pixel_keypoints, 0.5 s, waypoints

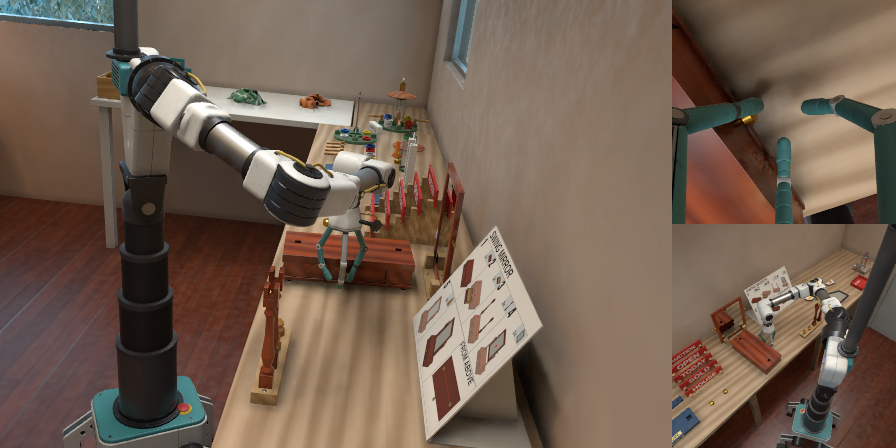R 8 140 1584, -9 92 38, -84 13 -53, 42, tips 0 -30 200, 23 13 199, -23 13 199. Base. Camera 784, 9 -92 -39

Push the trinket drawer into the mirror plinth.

R507516502511578501493583504t500502499i500500500m500500500 B500499500
